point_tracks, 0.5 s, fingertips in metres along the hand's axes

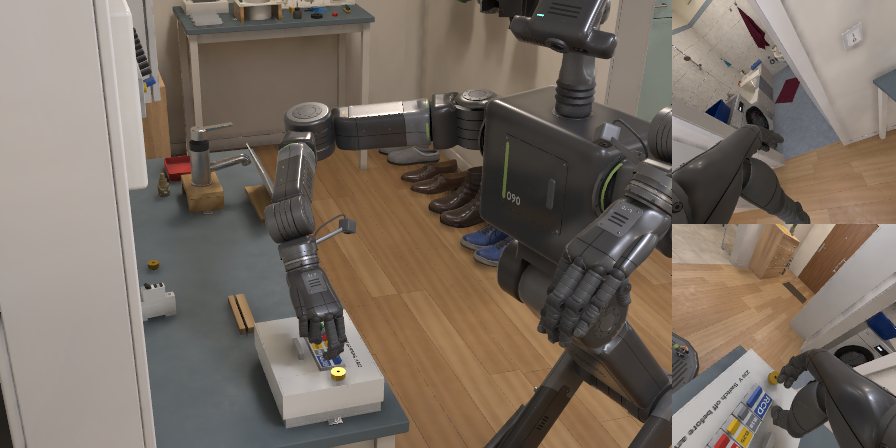R -19 206 1523, -1 89 45, 44 41 -80, 31, tips 13 24 123, 23 70 125, 8 70 125, -10 42 57, -22 41 52. L 286 99 1017, 0 89 46, 85 -23 46, 96, tips 15 12 123, 21 -106 124, 4 -106 125, -13 -107 122, -28 -104 102. Base. Camera 991, 1 -89 -45
0: (323.8, 283.1, 1.468)
1: (317.4, 336.2, 1.543)
2: (330.4, 351.6, 1.502)
3 thumb: (0.013, 0.024, 0.123)
4 index: (0.023, 0.070, 0.125)
5 middle: (0.008, 0.070, 0.125)
6 ring: (-0.010, 0.042, 0.057)
7 little: (-0.022, 0.041, 0.052)
10: (601.0, 216.2, 0.962)
11: (622.2, 296.6, 1.044)
12: (548.3, 325.0, 0.990)
13 thumb: (0.015, 0.012, 0.123)
14 index: (0.021, -0.106, 0.124)
15 middle: (0.004, -0.106, 0.125)
16 ring: (-0.013, -0.107, 0.122)
17 little: (-0.028, -0.104, 0.102)
base: (0.000, 0.000, 0.000)

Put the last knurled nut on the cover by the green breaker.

0: (270.7, 246.6, 1.569)
1: (274.9, 296.7, 1.648)
2: (270.2, 313.1, 1.598)
3 thumb: (0.014, 0.021, 0.124)
4 index: (0.023, 0.073, 0.125)
5 middle: (0.007, 0.073, 0.125)
6 ring: (-0.010, 0.040, 0.065)
7 little: (-0.021, 0.039, 0.058)
10: (600.6, 214.8, 0.963)
11: (621.8, 295.3, 1.045)
12: (548.0, 323.6, 0.991)
